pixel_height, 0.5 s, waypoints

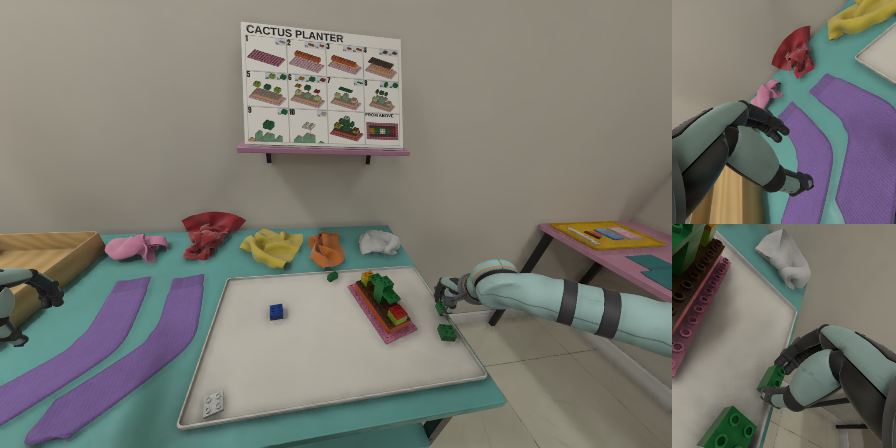R 304 463 394, 0 100 0, 2 0 100, 27, tips 13 19 104, 17 58 105, 3 58 105. L -426 315 214, 0 100 0, 33 0 -95, 53, tips 13 -6 104, 18 -72 106, 3 -72 105. Base. Head -15 18. Camera 502, 3 51 86, 100 -6 0

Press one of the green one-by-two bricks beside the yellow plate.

R411271122499568501485t501516496i500489497m500495499 L036317186500500500501t500499500i500499500m500500500 B500500500 E500500
